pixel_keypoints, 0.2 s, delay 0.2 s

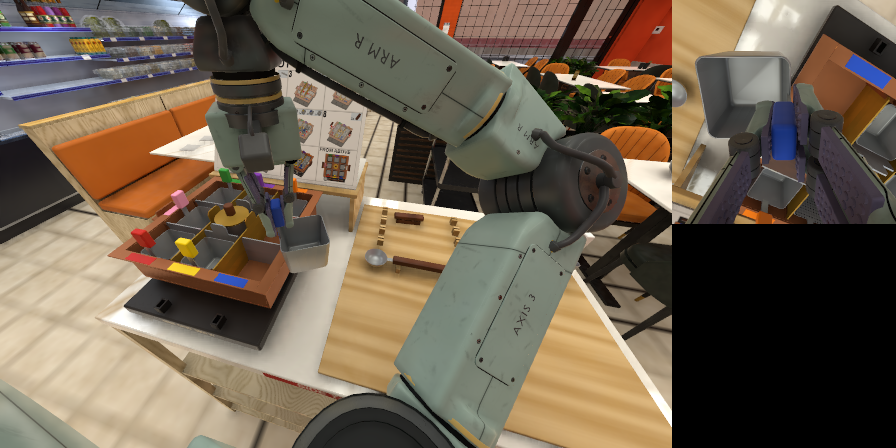R -83 -10 323, 1 75 66, -97 17 -18, 13. Base. Camera 1343, 0 -76 -65

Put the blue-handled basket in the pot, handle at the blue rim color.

R373353471410479488398490470 B500500500
